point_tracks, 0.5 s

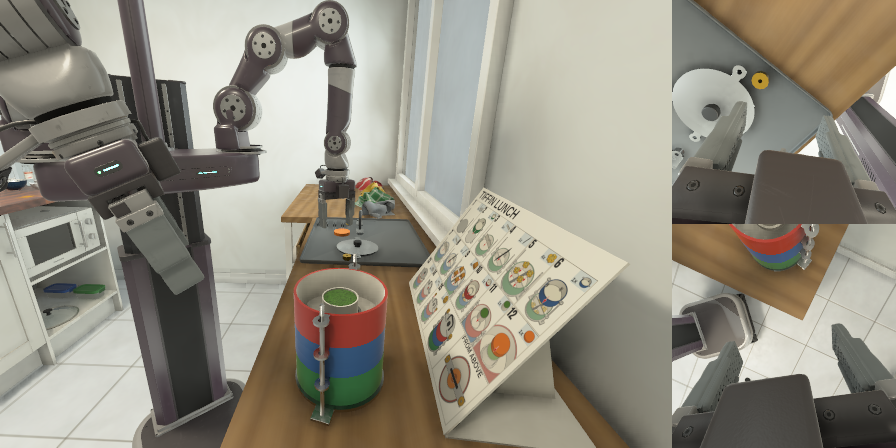R -170 34 319, 29 83 47, 54 26 -80, 94. L 1 -7 875, -1 96 29, -91 11 -41, 74. Base. Camera 1250, 1 -95 -30
0: (102.4, 148.4, 0.263)
1: (170.9, 238.9, 0.365)
2: (183.0, 276.9, 0.274)
10: (336.0, 179.8, 0.840)
11: (320.6, 222.4, 0.856)
12: (349.5, 219.0, 0.894)
base: (0.000, 0.000, 0.000)

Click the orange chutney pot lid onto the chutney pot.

0: (102.3, 148.6, 0.263)
1: (170.9, 239.0, 0.365)
2: (183.0, 277.2, 0.273)
10: (339.7, 182.8, 0.961)
11: (326.3, 220.2, 0.977)
12: (351.5, 217.0, 1.016)
